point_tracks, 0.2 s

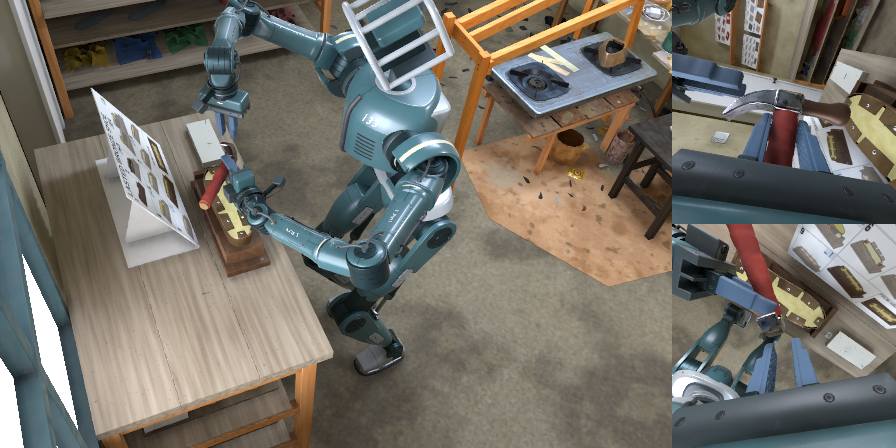R -267 -230 1683, -4 66 75, -94 -28 20, 20. L -272 -147 1704, -50 -65 58, -3 67 74, 31. Base. Camera 1476, 7 -64 -77
0: (222.8, 91.2, 1.593)
1: (234.3, 132.2, 1.679)
2: (219.6, 128.2, 1.687)
10: (246.4, 194.2, 1.635)
11: (227.2, 171.5, 1.723)
12: (225.4, 156.6, 1.685)
base: (0.000, 0.000, 0.000)

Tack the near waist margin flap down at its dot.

0: (218.3, 78.8, 1.609)
1: (228.2, 120.6, 1.695)
2: (215.4, 114.5, 1.706)
10: (246.4, 194.0, 1.635)
11: (226.7, 166.7, 1.711)
12: (226.0, 160.8, 1.696)
